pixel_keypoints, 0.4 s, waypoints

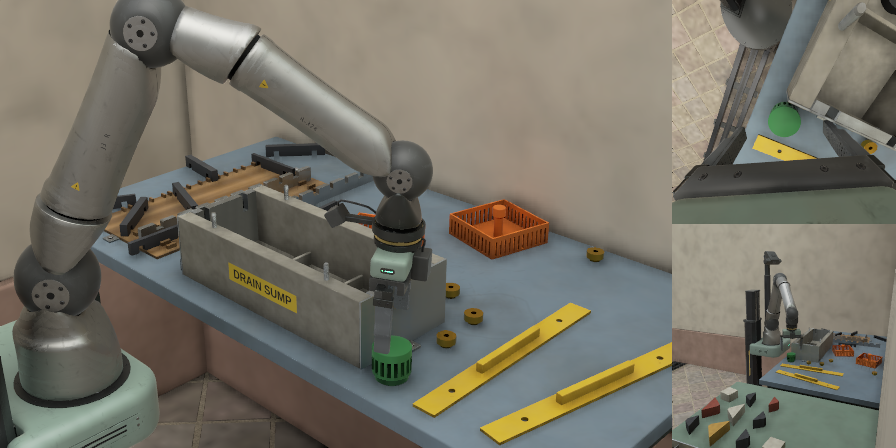R 77 133 1360, -3 90 43, 27 -41 87, 110. Base. Camera 777, -2 -91 -42

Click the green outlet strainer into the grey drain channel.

R560531501547674512562621491
